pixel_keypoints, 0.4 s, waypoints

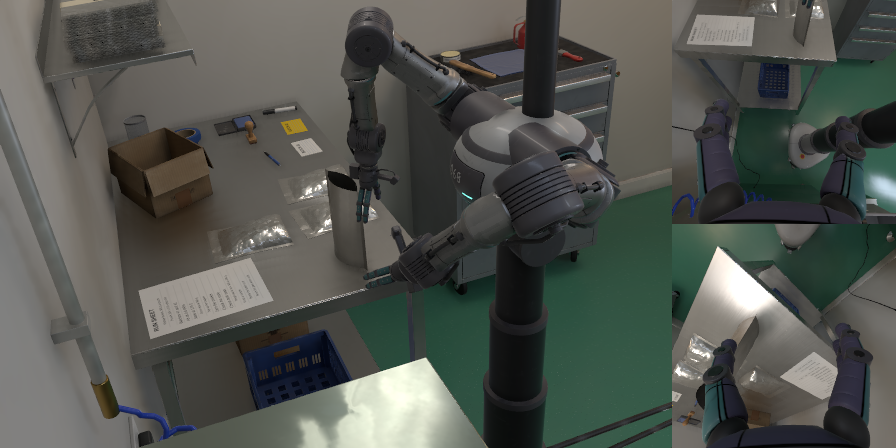R 75 -38 1502, 6 82 57, -41 55 -73, 82, tips 0 -47 97, 8 47 98, -8 47 98. L 101 84 1165, -17 18 97, 95 -22 21, 83, tips 0 50 96, 8 -49 97, -8 -49 97. Camera 1900, -10 -85 -52

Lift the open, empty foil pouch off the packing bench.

R529401510548458501509478529t500500499i500500499m500500499
